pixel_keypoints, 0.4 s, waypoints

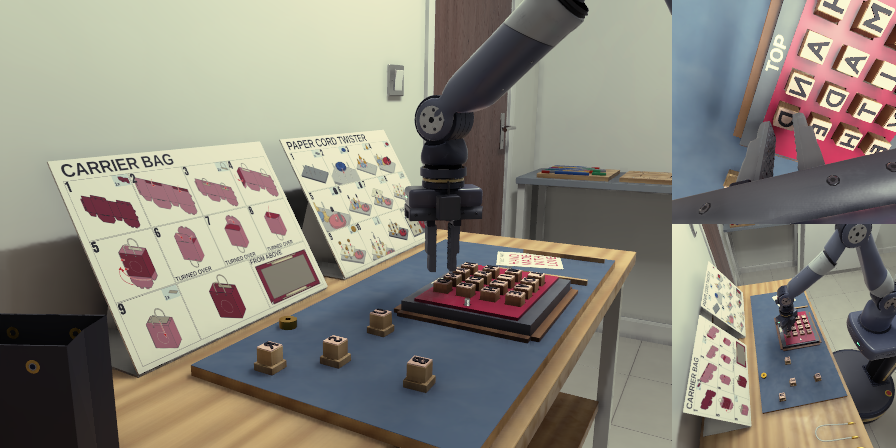R 166 61 924, 2 98 21, 100 -3 6, 21. Base. Camera 337, -1 -98 -20

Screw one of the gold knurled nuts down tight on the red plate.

R530451457523573441539564474 B500500500
